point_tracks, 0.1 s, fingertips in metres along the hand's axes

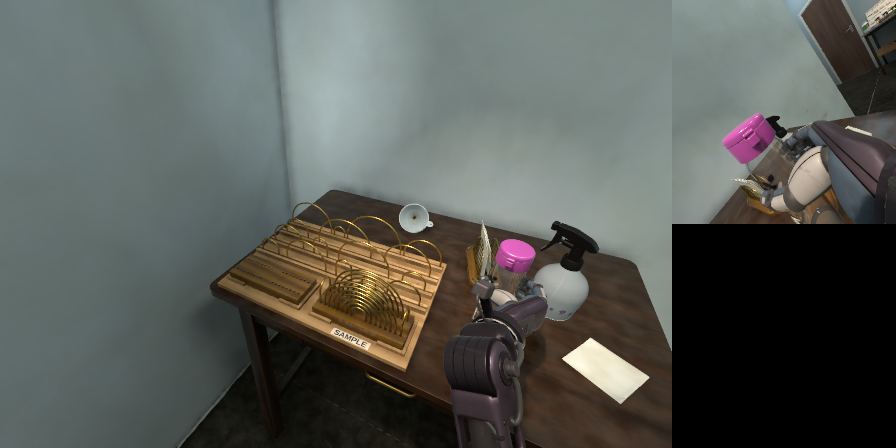R 282 97 524, 10 -37 92, 99 5 -9, 46, tips 12 9 104, 18 67 105, 3 67 105, -11 68 102, -23 63 91. Base. Head 14 32. Camera 1266, 0 -85 -53
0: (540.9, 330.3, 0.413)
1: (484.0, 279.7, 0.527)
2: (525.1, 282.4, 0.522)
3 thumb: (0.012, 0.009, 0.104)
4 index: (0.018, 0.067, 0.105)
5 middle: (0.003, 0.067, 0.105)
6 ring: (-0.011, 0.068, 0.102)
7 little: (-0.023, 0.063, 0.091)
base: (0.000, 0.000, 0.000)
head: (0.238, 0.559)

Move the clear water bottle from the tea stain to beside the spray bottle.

0: (587.9, 333.6, 0.404)
1: (524.3, 281.6, 0.517)
2: (557.1, 283.7, 0.513)
3 thumb: (0.013, 0.021, 0.103)
4 index: (0.018, 0.060, 0.104)
5 middle: (0.003, 0.063, 0.105)
6 ring: (-0.010, 0.066, 0.102)
